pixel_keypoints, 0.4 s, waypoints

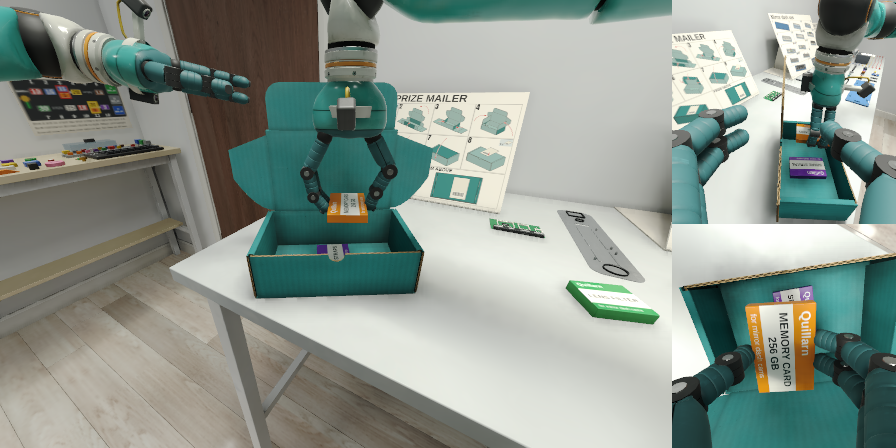R 16 -35 352, 0 89 46, -100 -2 4, 48, tips 0 -33 145, 12 32 146, -12 32 147. L -150 -192 350, 98 16 14, 6 45 -89, 62, tips 0 40 146, 12 -39 146, -12 -39 146. Base. Head -3 27. Camera 251, 0 -89 -45

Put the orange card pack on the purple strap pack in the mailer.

R497336516516469522479471507t500511498i500490498m500491499 L304265499384296492404300504i500500500m500500500 B500500500 E498498
